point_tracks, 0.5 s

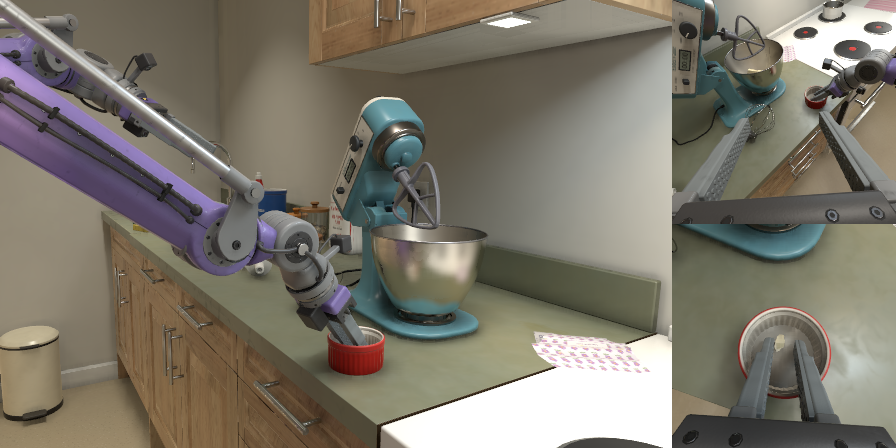R 33 193 808, 42 72 55, 72 11 -69, 22. L -242 -133 914, 83 55 -4, -16 18 -97, 80. Camera 334, 1 -99 -14
0: (322.5, 297.5, 0.742)
1: (345.9, 343.4, 0.823)
2: (366.2, 350.7, 0.793)
10: (141.7, 110.4, 0.918)
11: (185.0, 148.7, 0.865)
12: (208.8, 146.5, 0.962)

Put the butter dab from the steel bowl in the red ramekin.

0: (310.9, 257.0, 0.717)
1: (327.0, 305.6, 0.811)
2: (367.1, 317.8, 0.754)
10: (141.7, 110.4, 0.918)
11: (184.9, 148.6, 0.865)
12: (208.7, 146.5, 0.962)
